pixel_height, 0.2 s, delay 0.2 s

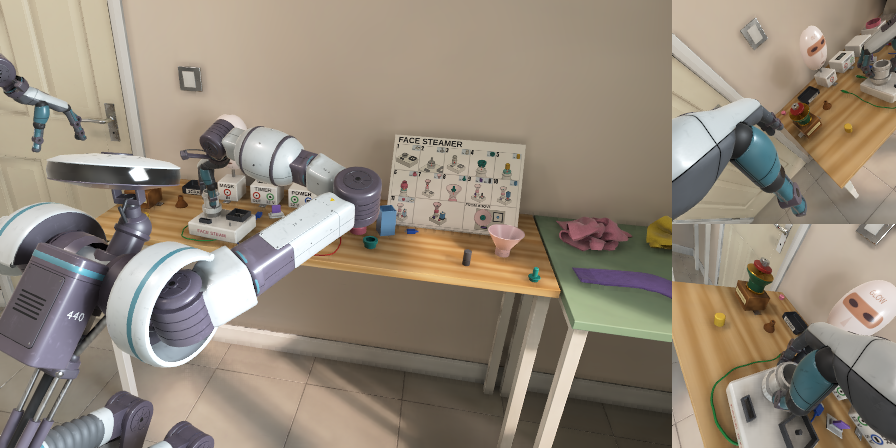R -378 621 1414, 0 100 -1, -39 1 92, 37, tips 21 28 153, 34 85 154, 9 86 154. L -815 447 1419, 0 100 0, -47 0 -88, 119, tips 21 14 152, 30 -130 154, 6 -130 154. Base. Camera 722, 1 44 90, 100 -3 0

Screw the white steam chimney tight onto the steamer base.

R210197101500593499485t503525494i498488497m499488496 L058140275 B500500500
